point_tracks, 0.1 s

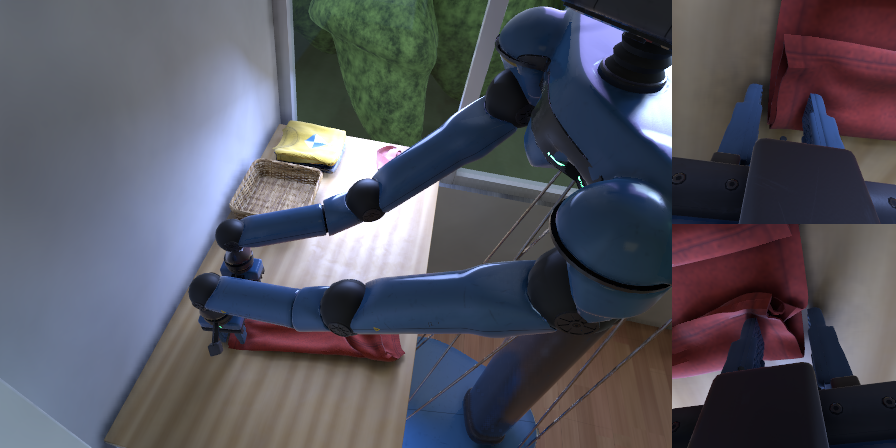R -228 185 1188, 4 71 70, -99 -8 14, 40. L -252 275 1108, 6 61 79, 99 6 -12, 37. Base. Camera 1036, 3 -66 -75
0: (239.8, 263.6, 1.104)
1: (259.4, 294.4, 1.183)
2: (237.7, 292.0, 1.192)
10: (219.6, 312.9, 1.014)
11: (243.6, 336.0, 1.105)
12: (221.3, 334.0, 1.112)
base: (0.000, 0.000, 0.000)

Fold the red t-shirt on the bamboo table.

0: (240.4, 264.8, 1.106)
1: (258.8, 295.3, 1.186)
2: (239.3, 293.2, 1.193)
10: (220.5, 313.4, 1.016)
11: (243.5, 336.4, 1.108)
12: (222.8, 334.5, 1.114)
